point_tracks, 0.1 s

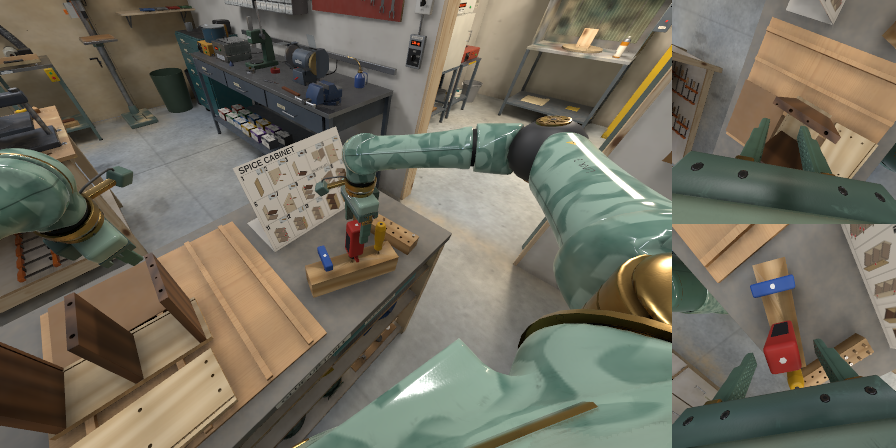R 52 7 662, 0 70 72, -36 -67 65, 80. L -386 48 471, -18 41 89, 77 62 -13, 40. Base. Head -30 45. Camera 1552, 0 -71 -71
0: (358.4, 188.5, 0.575)
1: (363.5, 239.4, 0.629)
2: (347.7, 213.0, 0.694)
10: (77.4, 222.2, 0.364)
11: (135.1, 259.7, 0.467)
12: (113.3, 239.1, 0.475)
base: (0.000, 0.000, 0.000)
head: (-0.525, 0.786)

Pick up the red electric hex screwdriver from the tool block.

0: (358.0, 197.2, 0.592)
1: (363.1, 245.8, 0.646)
2: (347.5, 219.5, 0.710)
10: (77.4, 222.1, 0.364)
11: (135.1, 259.7, 0.467)
12: (113.3, 239.1, 0.475)
head: (-0.522, 0.785)
